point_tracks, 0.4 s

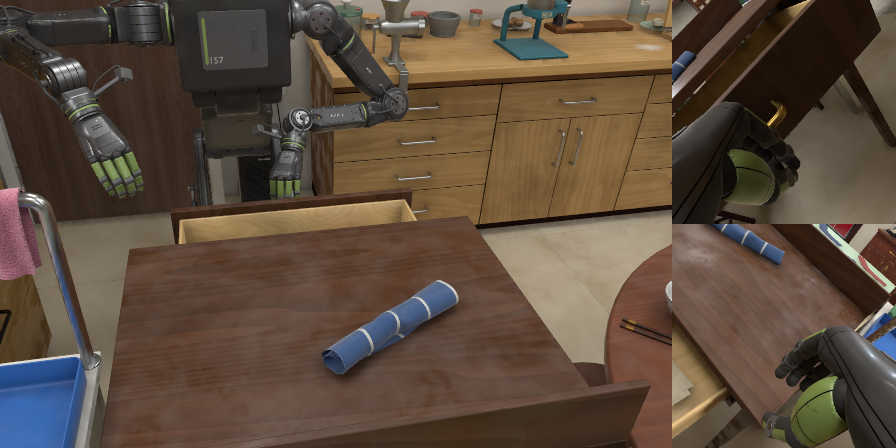R -394 -79 1160, 17 81 57, 60 37 -71, 36, tips 15 21 124, 21 72 125, 4 72 126, -13 73 122, -27 75 109. L -145 -51 1551, -6 95 32, 17 -31 94, 0, tips 15 -43 124, 22 -52 126, 4 -50 125, -13 -51 122, -27 -53 109. Base. Camera 1496, 1 -84 -54
0: (105.7, 125.8, 1.092)
1: (124.3, 177.2, 1.180)
2: (134.9, 186.8, 1.141)
3: (0.015, 0.021, 0.124)
4: (0.021, 0.072, 0.125)
5: (0.004, 0.072, 0.126)
6: (-0.013, 0.073, 0.122)
7: (-0.027, 0.075, 0.109)
10: (279.8, 157.3, 1.512)
11: (279.3, 202.2, 1.560)
12: (277.3, 204.3, 1.541)
13: (0.015, -0.043, 0.124)
14: (0.022, -0.052, 0.126)
15: (0.004, -0.050, 0.125)
16: (-0.013, -0.051, 0.122)
17: (-0.027, -0.053, 0.109)
base: (0.000, 0.000, 0.000)

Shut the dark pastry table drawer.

0: (105.8, 125.9, 1.092)
1: (124.3, 177.3, 1.180)
2: (134.9, 186.9, 1.140)
10: (280.8, 158.1, 1.511)
11: (280.8, 203.2, 1.557)
12: (279.2, 205.3, 1.538)
13: (0.015, -0.047, 0.122)
14: (0.022, -0.050, 0.125)
15: (0.004, -0.049, 0.125)
17: (-0.027, -0.054, 0.109)
